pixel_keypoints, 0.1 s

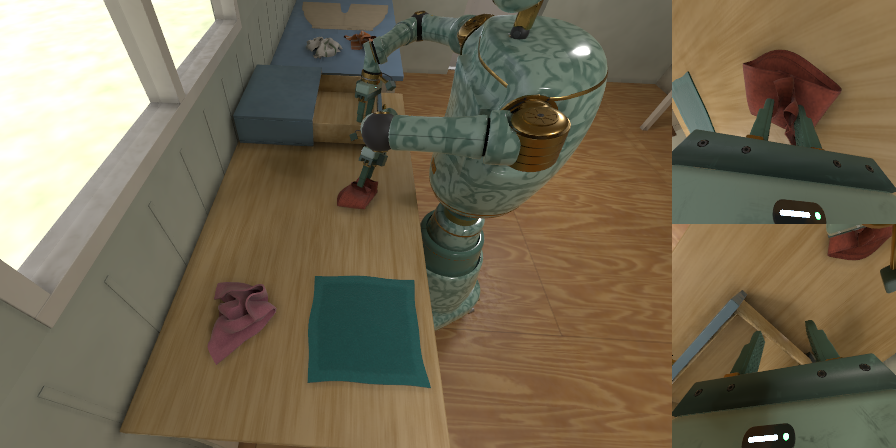R 102 -389 1163, -11 75 65, -52 52 -68, 58. L 93 -141 1107, -31 88 36, 46 -19 86, 29. Base. Camera 813, 2 -63 -77

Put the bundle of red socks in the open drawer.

R533289498532336498522345498 L540383504531432504525434504 B500500500
